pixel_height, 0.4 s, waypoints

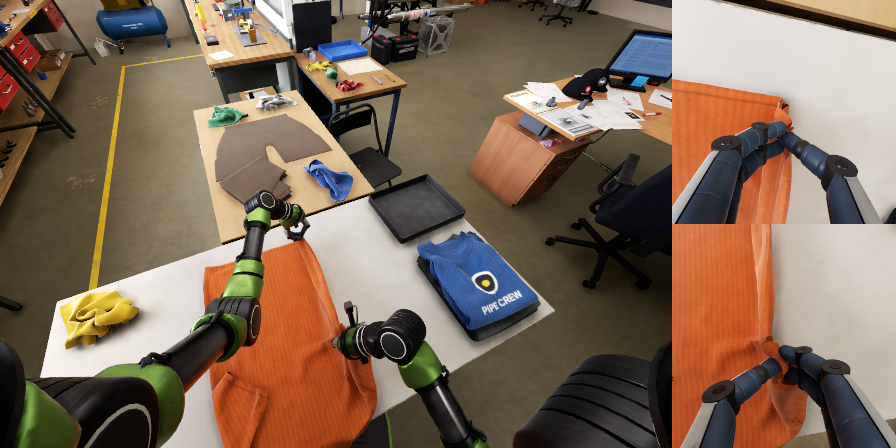R 37 717 192, -9 93 36, 94 -5 34, 0, tips 0 -10 144, 12 3 146, -12 3 146. L -136 786 567, 12 99 5, 89 -13 44, 0, tips 0 5 145, 12 -6 145, -12 -6 146. Base. Head 0 52. Camera 867, 0 79 62, 100 0 0

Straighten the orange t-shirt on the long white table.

R349334150500500500500t500528483i500477486m500479487 L299234081t500471480i500523488m500522488 E500500
